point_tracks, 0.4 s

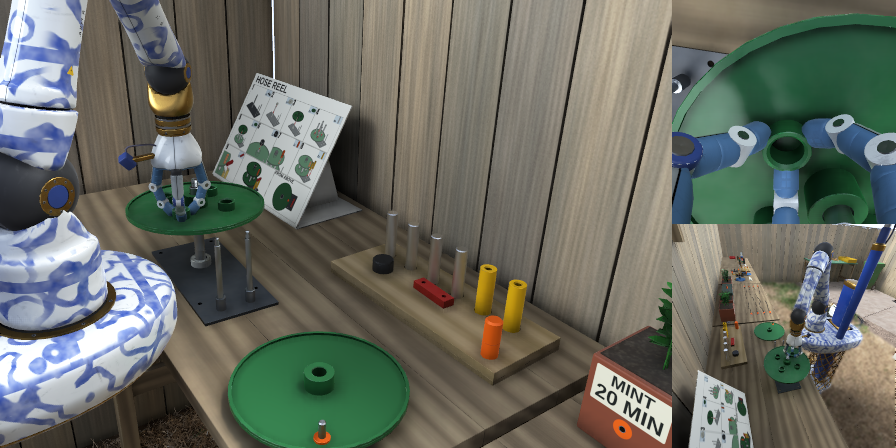R -280 -24 1138, -2 90 43, -18 -43 89, 24, tips 0 -18 145, 19 11 146, -16 11 145. Base. Camera 613, 2 -91 -42
0: (174.7, 146.7, 1.087)
1: (180.4, 214.7, 1.119)
2: (181.4, 204.9, 1.157)
3: (0.000, -0.018, 0.145)
4: (0.019, 0.011, 0.146)
5: (-0.016, 0.011, 0.145)
base: (0.000, 0.000, 0.000)

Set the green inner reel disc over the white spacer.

0: (177.0, 172.8, 1.107)
1: (182.6, 239.7, 1.136)
2: (183.6, 227.4, 1.182)
3: (0.000, 0.015, 0.122)
4: (-0.025, -0.013, 0.103)
5: (0.025, -0.014, 0.103)
